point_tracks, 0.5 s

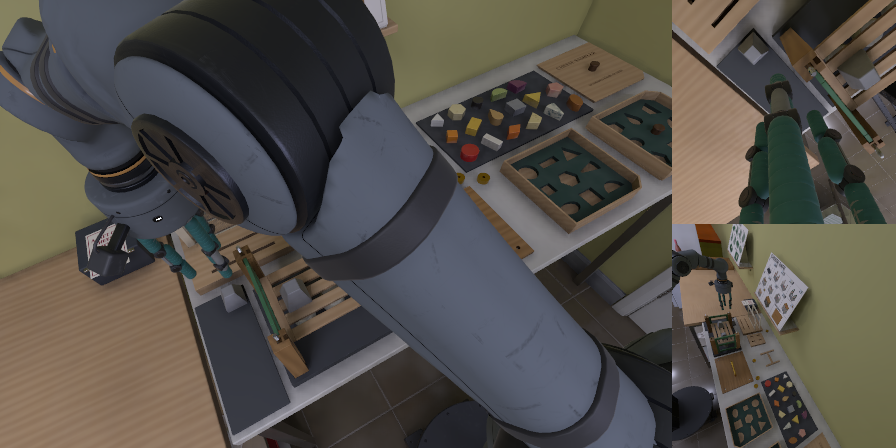R -188 54 529, 10 56 82, 87 -45 20, 48. Base. Camera 670, -9 -56 -82
0: (168.3, 212.0, 0.430)
1: (185.8, 270.4, 0.522)
2: (228.9, 249.0, 0.536)
base: (0.000, 0.000, 0.000)

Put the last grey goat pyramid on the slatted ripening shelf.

0: (180.1, 244.7, 0.527)
1: (192.5, 288.5, 0.619)
2: (229.4, 271.3, 0.631)
